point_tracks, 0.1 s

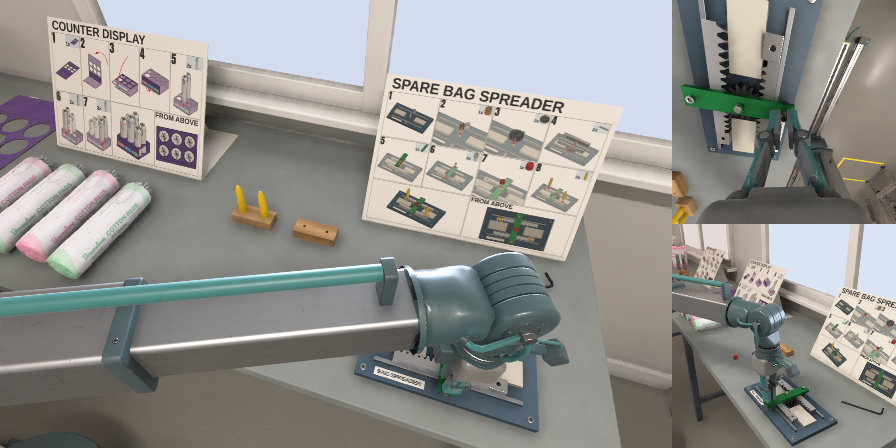R 168 224 546, -2 66 75, -6 75 -66, 8. Base. Camera 617, 2 -66 -75
0: (475.9, 343.1, 0.456)
1: (449.9, 368.2, 0.555)
2: (452.6, 387.8, 0.537)
base: (0.000, 0.000, 0.000)

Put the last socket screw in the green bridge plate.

0: (475.0, 344.3, 0.458)
1: (449.7, 371.7, 0.555)
2: (451.6, 385.8, 0.542)
